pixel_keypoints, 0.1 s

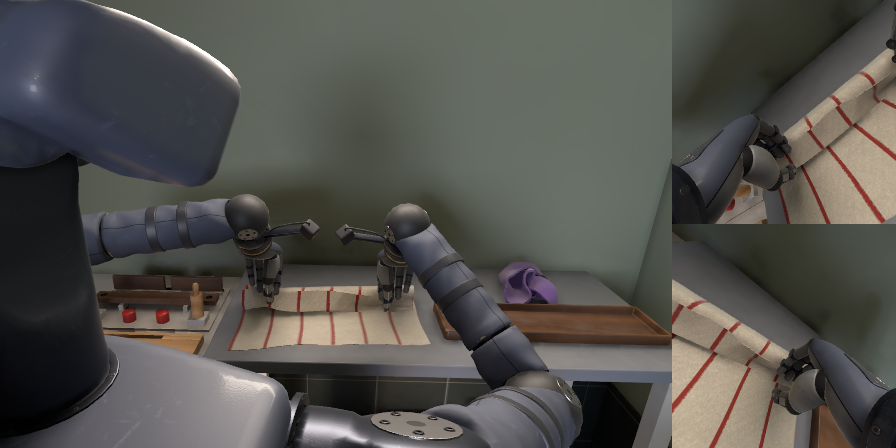R 100 150 855, -2 94 34, 3 -34 94, 19, tips 15 29 124, 21 64 126, 4 62 125, -12 64 121, -27 67 109. L -128 137 848, -2 94 34, -4 34 -94, 16, tips 15 -29 124, 21 -61 124, 4 -60 123, -12 -64 121, -28 -66 110. Base. Camera 1320, 2 -94 -33

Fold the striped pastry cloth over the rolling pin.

R552536503549626498548610505t500500500i500501499m501502501r500500500l500500500 L433533508433624502436608509t500500500i500496502m500495503r500499501l500501500 B500500500
